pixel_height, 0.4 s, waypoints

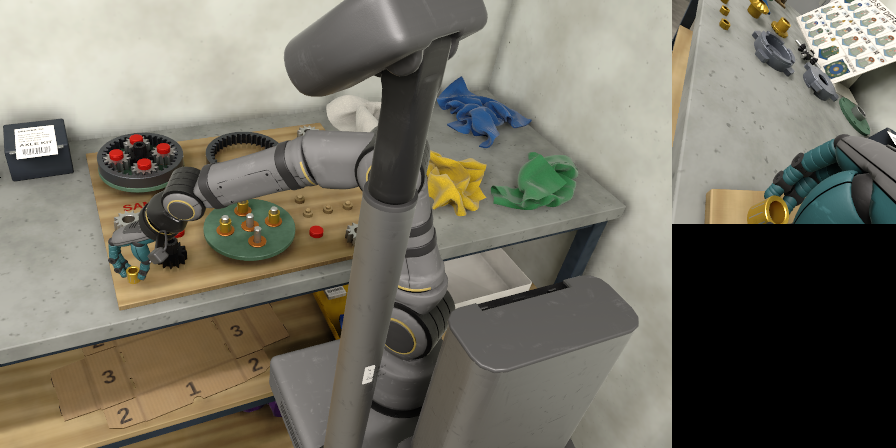R -268 753 756, 0 100 0, -95 0 32, 15, tips 13 25 105, 20 53 105, 6 52 105. Base. Camera 814, 6 63 77, 100 -10 0

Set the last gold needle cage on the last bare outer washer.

R176234108500500500486t501516495i498493498m500492497 B500500500
